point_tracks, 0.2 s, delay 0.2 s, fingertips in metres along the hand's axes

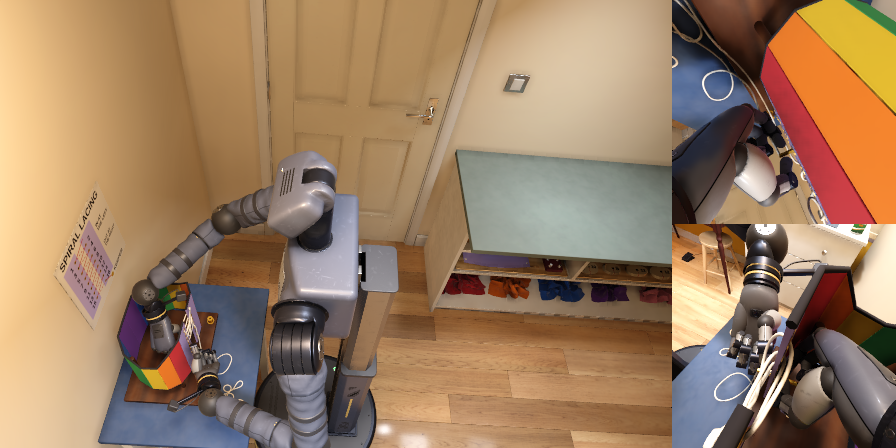R -457 372 1489, 31 48 82, 5 86 -51, 0, tips 18 37 106, 19 52 107, 6 45 66, -10 42 58, -22 41 53. L -431 361 1491, -34 -87 35, 14 -41 -90, 6, tips 18 -32 107, 18 -61 108, 6 -45 72, -10 -41 64, -22 -40 58. Base. Camera 1600, 7 -61 -79
0: (160.2, 334.2, 1.390)
1: (184.5, 342.5, 1.494)
2: (183.7, 349.0, 1.483)
3 thumb: (0.018, 0.037, 0.106)
4 index: (0.019, 0.052, 0.107)
5 middle: (0.006, 0.045, 0.066)
6 ring: (-0.010, 0.042, 0.058)
7 little: (-0.022, 0.041, 0.053)
10: (202.7, 380.9, 1.449)
11: (192.6, 341.1, 1.480)
12: (193.7, 342.7, 1.503)
13 thumb: (0.018, -0.032, 0.107)
14 index: (0.018, -0.061, 0.108)
15 middle: (0.006, -0.045, 0.072)
16 ring: (-0.010, -0.041, 0.064)
17 little: (-0.022, -0.040, 0.058)
base: (0.000, 0.000, 0.000)

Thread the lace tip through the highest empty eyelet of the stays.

0: (149.5, 331.2, 1.390)
1: (176.0, 341.2, 1.490)
2: (174.6, 347.7, 1.479)
3 thumb: (0.018, 0.039, 0.106)
4 index: (0.019, 0.050, 0.106)
5 middle: (0.006, 0.044, 0.068)
6 ring: (-0.010, 0.042, 0.060)
7 little: (-0.021, 0.040, 0.054)
10: (204.4, 386.5, 1.433)
11: (194.3, 346.0, 1.463)
12: (195.3, 347.7, 1.487)
14 index: (0.018, -0.062, 0.108)
15 middle: (0.006, -0.043, 0.074)
16 ring: (-0.010, -0.040, 0.066)
17 little: (-0.022, -0.039, 0.059)
